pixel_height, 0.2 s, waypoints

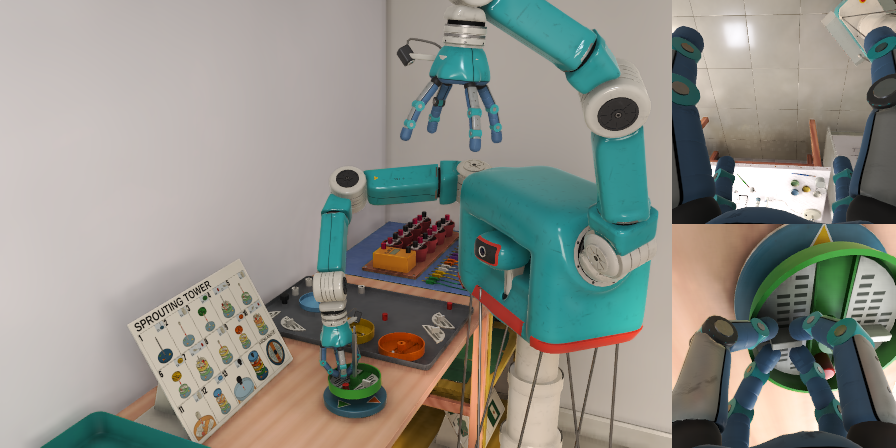R -1 850 1460, 11 99 -8, 15 -10 -98, 17, tips 0 -15 123, 14 0 122, 0 15 122, -13 0 121. L 168 200 1017, -9 100 -3, -28 0 96, 126, tips 0 73 123, 73 0 123, 0 -73 123, -73 0 123. Base. Camera 916, -1 31 95, 100 2 0

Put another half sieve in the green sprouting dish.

R341371066500500500506t500497500i503500500m500503500r490500503 L451134716
